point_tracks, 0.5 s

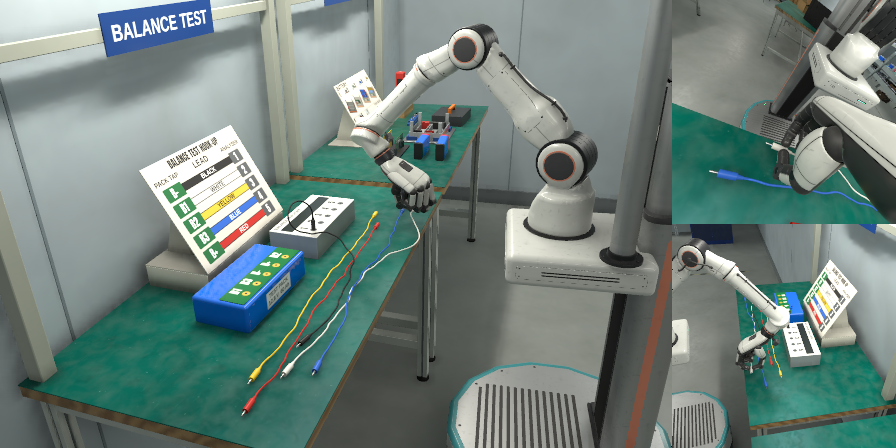R 243 -34 1780, 10 86 50, 86 17 -47, 0, tips 24 52 154, 26 78 156, 9 62 96, -14 59 85, -30 57 77. Base. Camera 756, -5 -91 -42
0: (412.3, 177.1, 1.721)
1: (410.5, 211.5, 1.785)
2: (416.4, 212.5, 1.776)
3: (0.024, 0.052, 0.154)
4: (0.026, 0.078, 0.156)
5: (0.009, 0.062, 0.096)
6: (-0.014, 0.059, 0.085)
7: (-0.030, 0.057, 0.077)
base: (0.000, 0.000, 0.000)

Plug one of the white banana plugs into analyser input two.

0: (406.0, 184.1, 1.652)
1: (394.4, 223.4, 1.680)
2: (400.1, 225.2, 1.668)
3: (0.026, 0.058, 0.152)
4: (0.027, 0.073, 0.153)
